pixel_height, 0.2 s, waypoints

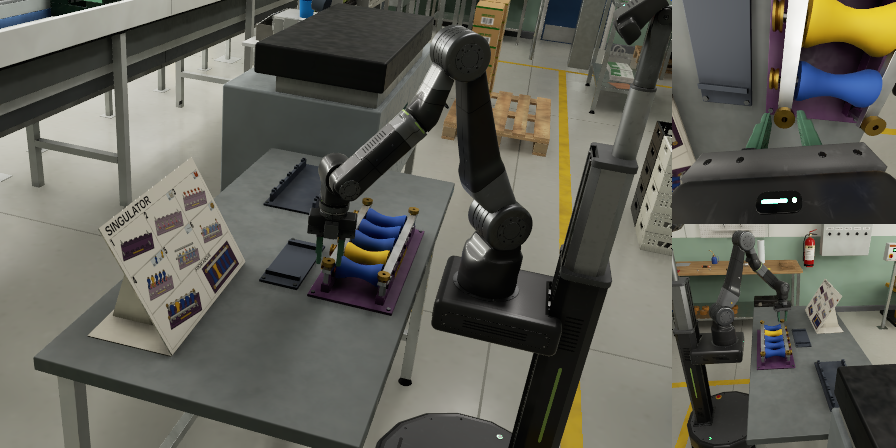R 60 822 1471, 0 100 0, 100 0 -8, 36. Base. Camera 916, 4 44 90, 100 -9 0

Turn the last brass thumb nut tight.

R328258093500447500500 B500500500
